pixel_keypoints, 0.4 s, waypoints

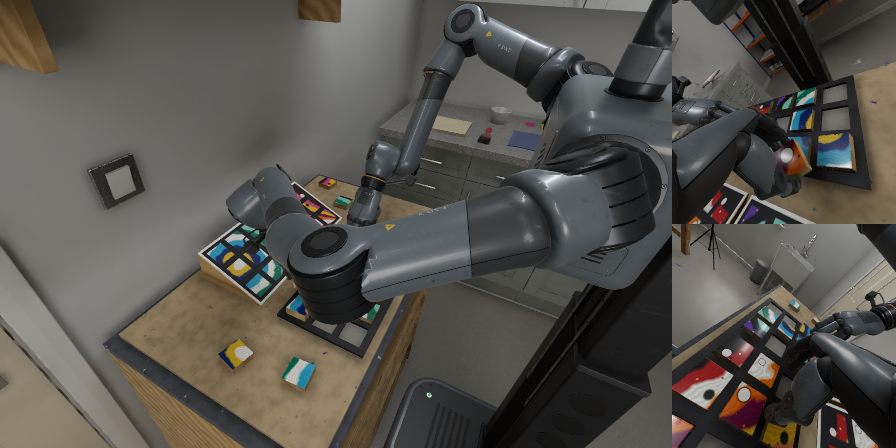R 76 41 898, -4 80 59, -48 51 -72, 62, tips 16 7 123, 27 86 124, 6 86 124, -13 40 67. L -76 117 792, -3 80 60, -99 7 -14, 45, tips 17 -15 123, 26 -76 125, 6 -76 125, -13 -42 57. Base. Camera 645, 3 -80 -60

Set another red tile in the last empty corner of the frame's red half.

R519430608522472600510494601t500500500i500500500m500500500r500500500 L487491560478554549495543564t501487498i499506499m500508498r500501501 B500500500
